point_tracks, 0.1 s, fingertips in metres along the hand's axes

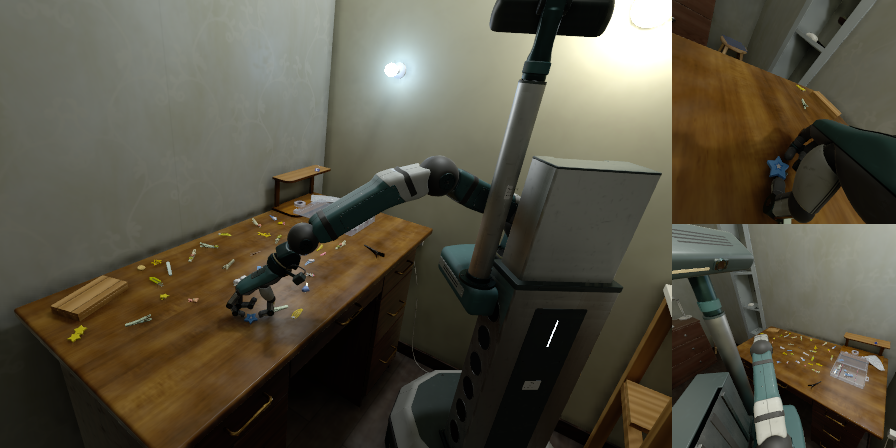R -207 230 894, -10 95 31, -99 -5 -15, 18, tips 17 24 107, 17 69 107, 7 44 74. Base. Camera 1342, 8 -91 -41
0: (251.9, 272.3, 0.857)
1: (258.4, 316.7, 0.897)
2: (242.8, 316.6, 0.891)
3 thumb: (0.017, 0.024, 0.107)
4 index: (0.017, 0.069, 0.107)
5 middle: (0.007, 0.044, 0.074)
base: (0.000, 0.000, 0.000)

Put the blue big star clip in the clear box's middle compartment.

0: (252.1, 274.8, 0.859)
1: (258.6, 319.0, 0.899)
2: (243.0, 318.9, 0.893)
4 index: (0.017, 0.070, 0.107)
